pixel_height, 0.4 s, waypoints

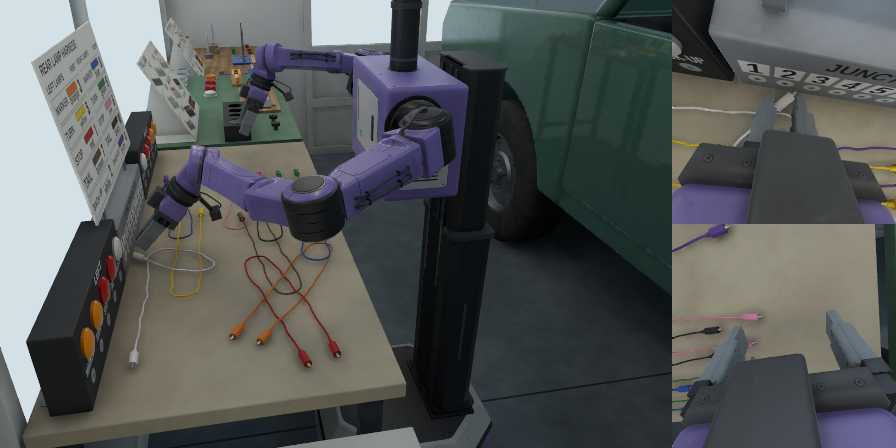R -270 506 1601, -42 91 -8, -18 0 98, 94. L -404 576 1037, -66 74 -12, -18 0 98, 23. Base. Camera 626, 0 46 89, 100 0 0

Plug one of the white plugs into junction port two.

R243124120 L146235058500500501500 B500500500
